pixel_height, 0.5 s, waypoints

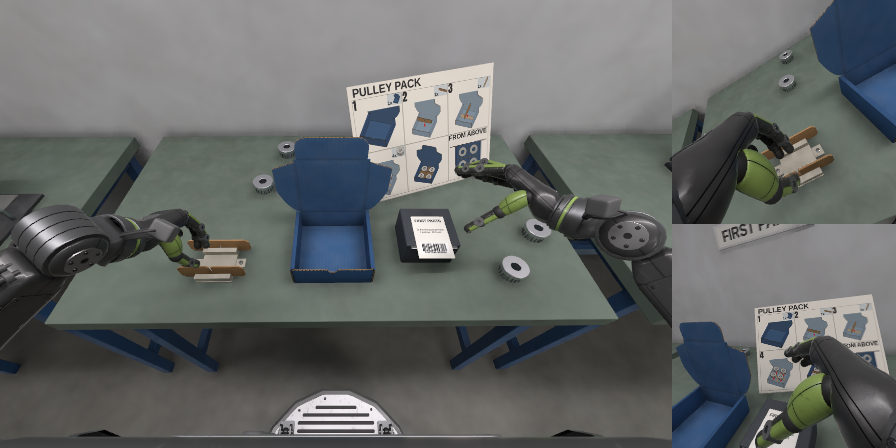R 245 381 365, -77 60 23, 0 -35 94, 96, tips 15 -12 123, 21 106 124, 4 106 125, -13 107 122, -28 104 102. L -266 452 290, 17 98 0, 2 0 -100, 27, tips 15 -25 124, 24 -66 126, 6 -67 125, -10 -40 66, -21 -39 60. Base. Head 0 52. Camera 580, 0 78 62, 100 0 0

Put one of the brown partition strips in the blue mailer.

R465197200500500500500t500500500 L205260092500500500497t500498500i500500500m500501500r499500501l500500500 B500500500
